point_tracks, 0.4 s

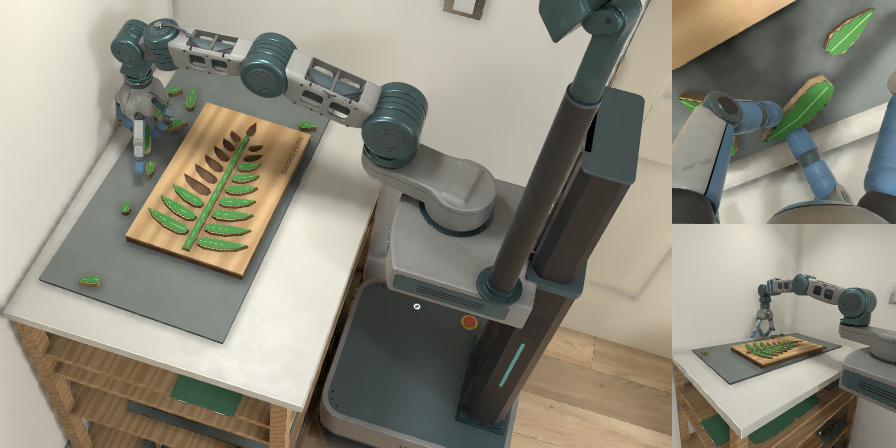R -425 -209 1895, -8 58 81, -100 -5 -6, 13, tips 0 -16 157, 117 0 144, 0 16 157, -116 0 145. Base. Camera 1491, 8 -58 -81
0: (139.8, 91.9, 1.798)
1: (153.0, 130.2, 1.896)
2: (138.2, 129.4, 1.894)
3: (0.000, -0.016, 0.157)
4: (0.117, 0.000, 0.144)
5: (0.000, 0.016, 0.157)
6: (-0.116, 0.000, 0.145)
base: (0.000, 0.000, 0.000)

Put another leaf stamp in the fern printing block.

0: (138.9, 83.4, 1.778)
1: (149.5, 122.3, 1.876)
2: (140.4, 121.9, 1.874)
3: (0.000, -0.013, 0.156)
4: (0.113, 0.000, 0.148)
5: (0.000, 0.011, 0.155)
6: (-0.113, 0.000, 0.147)
